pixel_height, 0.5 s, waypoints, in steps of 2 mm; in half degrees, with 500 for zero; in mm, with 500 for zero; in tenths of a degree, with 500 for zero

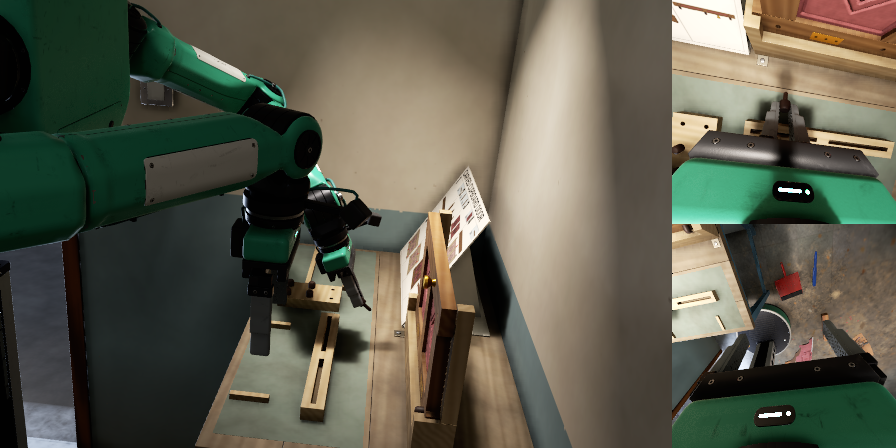R -48 381 688, 0 100 0, -8 0 -100, 110. L 88 616 1213, 43 90 -3, -8 0 -100, 15. Base. Camera 1519, 3 35 93, 100 -7 0

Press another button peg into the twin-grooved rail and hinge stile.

R269316569500500500500 L381339442493501436485 B500500500
